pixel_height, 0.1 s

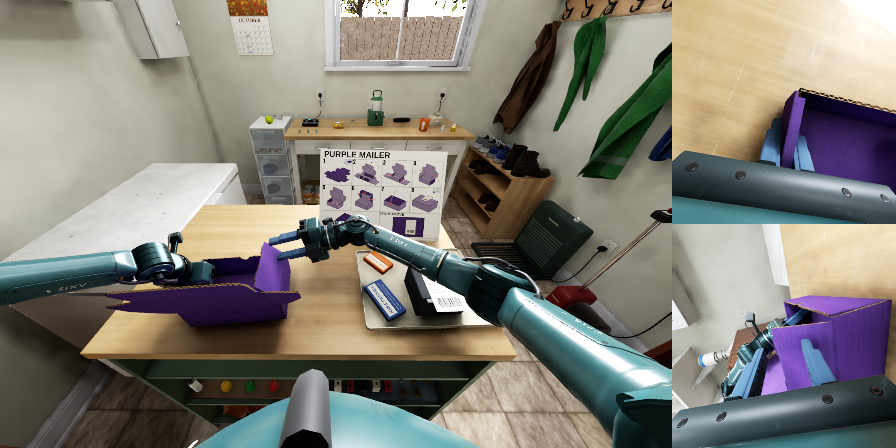R -147 404 404, -97 22 -9, 22 97 4, 45. L -362 514 383, -4 90 44, 100 0 9, 9. Base. Camera 540, 0 62 78, 100 0 0

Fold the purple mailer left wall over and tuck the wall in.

R283255110499500498501 L205282022504500500491 B500500500
